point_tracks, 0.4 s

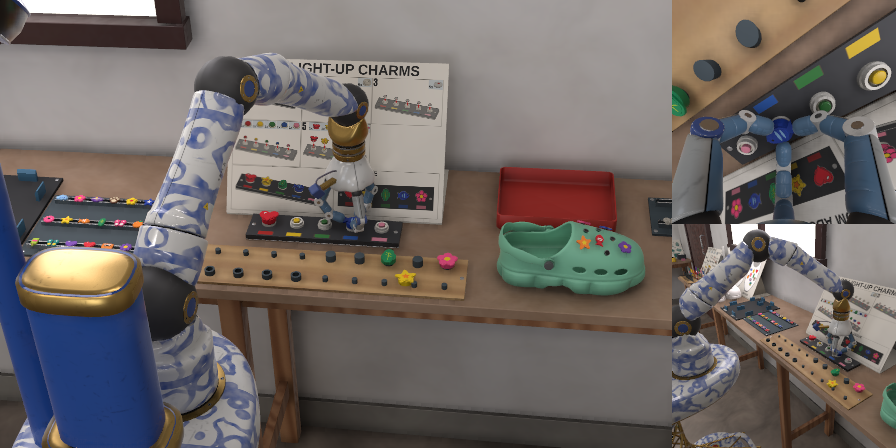R 29 -4 2106, 4 82 58, -31 -54 78, 25, tips 0 -21 133, 17 9 132, -18 10 132. Base. Camera 1236, -4 -81 -58
0: (348.5, 166.8, 2.037)
1: (354.1, 227.2, 2.089)
2: (346.5, 214.5, 2.123)
3: (0.000, -0.021, 0.133)
4: (0.017, 0.009, 0.132)
5: (-0.018, 0.010, 0.132)
base: (0.000, 0.000, 0.000)

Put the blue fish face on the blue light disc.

0: (348.9, 166.8, 2.038)
1: (354.8, 227.5, 2.088)
2: (346.7, 214.0, 2.125)
3: (0.000, -0.022, 0.133)
4: (0.019, 0.010, 0.132)
5: (-0.019, 0.011, 0.132)
